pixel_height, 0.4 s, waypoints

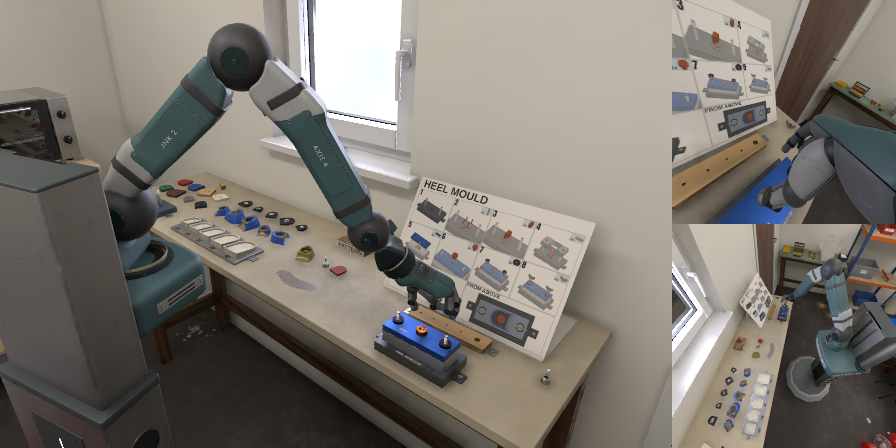R 187 567 788, 12 95 28, 92 0 -40, 41, tips 16 8 125, 15 84 126, 6 43 74. Base. Camera 682, -1 43 90, 100 2 0

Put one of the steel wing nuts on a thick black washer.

R482322117504514497478t500516500i500487500m500500500
